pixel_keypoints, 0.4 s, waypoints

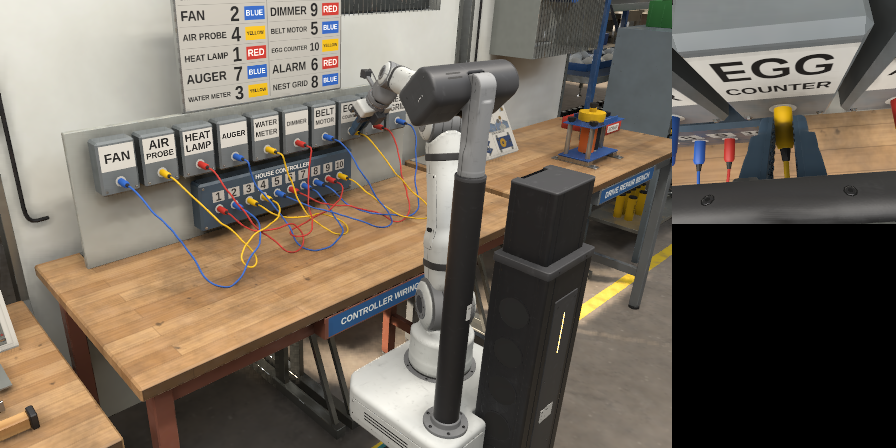R 59 -277 1728, -43 50 75, 75 -26 60, 15. Base. Camera 661, 1 -92 -40

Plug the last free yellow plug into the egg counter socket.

R538319499513361497525356502 B500500500
